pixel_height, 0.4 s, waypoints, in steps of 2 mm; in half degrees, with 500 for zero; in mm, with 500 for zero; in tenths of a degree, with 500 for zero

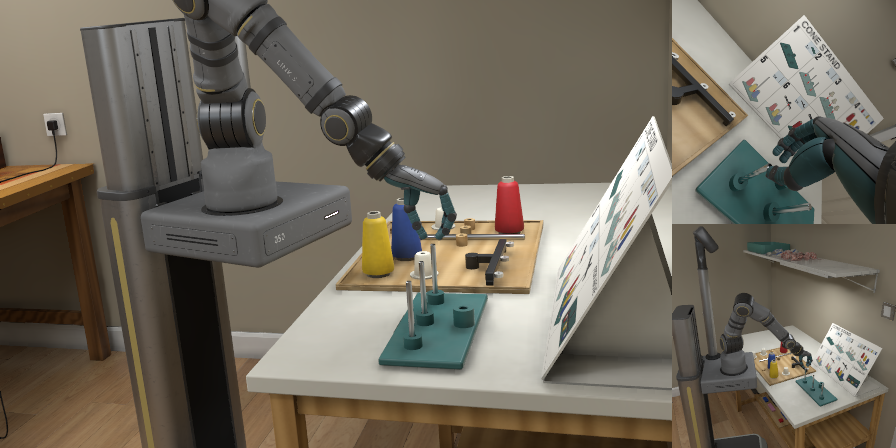R 116 356 1211, 6 100 -3, 95 -7 -30, 14, tips 13 25 104, 20 52 105, 6 52 105. Base. Camera 1246, -2 26 96, 100 9 0

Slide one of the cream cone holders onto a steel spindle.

R428202468500500500510t500495500i500505500m500506500
